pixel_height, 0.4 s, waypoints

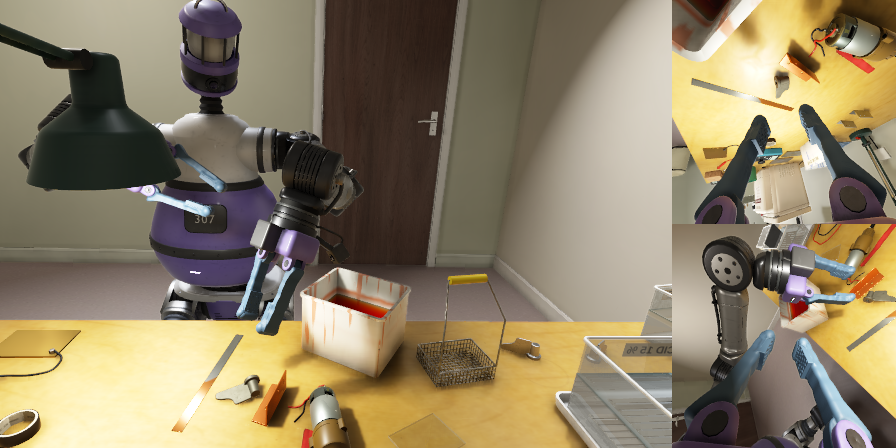R -183 148 571, 89 45 -2, -44 86 -27, 24. L -91 280 458, -31 88 -36, 64 -9 -76, 38. Camera 386, 1 31 95, 100 -4 0

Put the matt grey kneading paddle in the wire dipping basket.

R209196237 L250381019500498501500
